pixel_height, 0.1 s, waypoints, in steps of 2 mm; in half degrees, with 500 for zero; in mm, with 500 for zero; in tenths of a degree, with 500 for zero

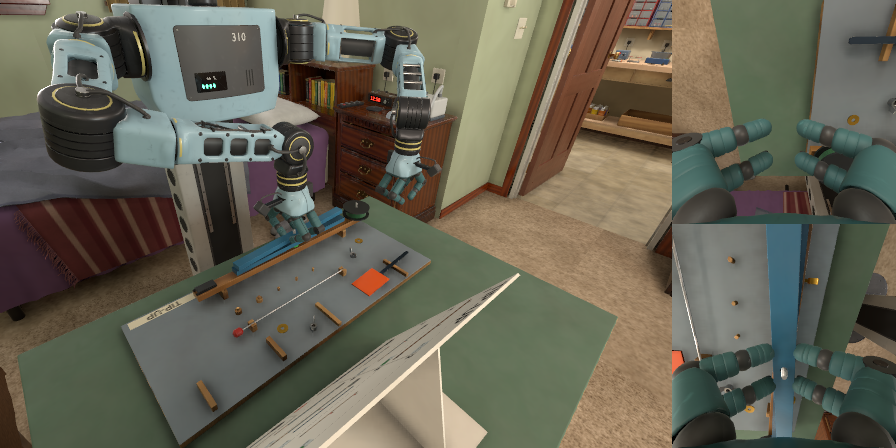R -80 434 607, 0 100 1, -75 -1 66, 15, tips 19 -16 108, 19 16 108, -19 16 108, -19 -16 108. L 171 407 742, 0 100 0, -73 0 -68, 21, tips 19 18 109, 19 -19 109, -19 -19 109, -19 18 109. Base. Camera 1274, 2 54 84, 100 -3 0

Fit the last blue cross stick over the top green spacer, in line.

R294238421499499500503t500498500i500502500m500502500r500498500 L398201434501498500500t500500501i500500500m500500500r500500500 B501500500
